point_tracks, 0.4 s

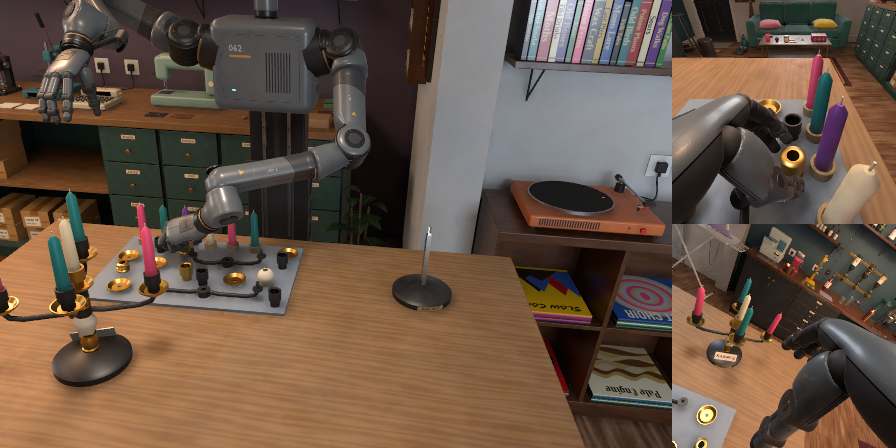R -544 -236 1121, 8 95 29, -18 30 -94, 96, tips 17 -13 122, 29 106 123, 6 107 125, -18 107 121. L -389 46 1347, -17 48 86, 97 -6 23, 40, tips 17 -18 123, 26 -75 125, 6 -75 124, -13 -40 67. Camera 1557, 3 -90 -44
0: (66.2, 52.9, 1.086)
1: (95.4, 109.4, 1.175)
2: (60.9, 114.9, 1.066)
3: (0.017, -0.013, 0.122)
4: (0.029, 0.106, 0.123)
5: (0.006, 0.107, 0.125)
6: (-0.018, 0.107, 0.121)
10: (179.0, 218.2, 1.244)
11: (195.1, 240.3, 1.354)
12: (170.6, 242.0, 1.340)
13: (0.017, -0.018, 0.123)
14: (0.026, -0.075, 0.125)
15: (0.006, -0.075, 0.124)
16: (-0.013, -0.040, 0.067)

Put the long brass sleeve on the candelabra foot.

0: (66.2, 53.0, 1.086)
1: (95.4, 109.5, 1.175)
2: (60.8, 114.9, 1.066)
10: (179.0, 218.9, 1.252)
11: (194.7, 240.8, 1.362)
12: (171.0, 242.5, 1.349)
14: (0.026, -0.074, 0.125)
15: (0.006, -0.073, 0.124)
